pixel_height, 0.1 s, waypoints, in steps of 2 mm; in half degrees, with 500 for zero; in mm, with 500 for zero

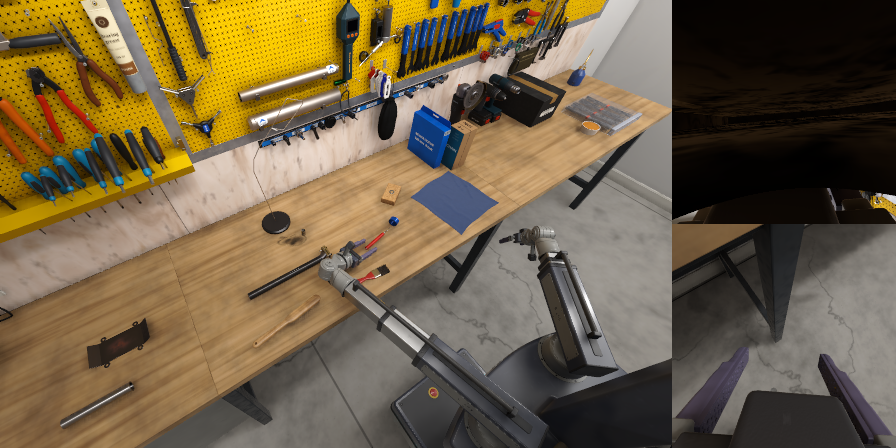R 785 1145 817, 7 88 48, 99 -1 -12, 80. L 118 1017 714, 67 34 66, -70 0 71, 50. Camera 1930, -1 78 63, 100 1 0

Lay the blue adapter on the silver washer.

R511241392 L368245456501500499503
